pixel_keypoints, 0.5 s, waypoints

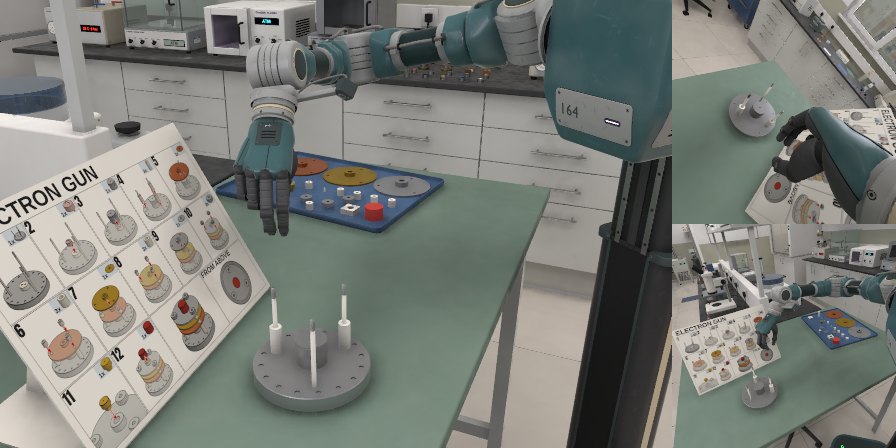R -78 -5 896, 1 93 38, -10 38 -92, 24, tips 15 27 124, 23 66 125, 6 67 125, -10 40 66, -22 39 60. Base. Camera 523, -1 -91 -41

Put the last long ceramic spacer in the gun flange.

R451318687461418676446430686t500500500i500500500m500500500r500500499l500500500 B500500500
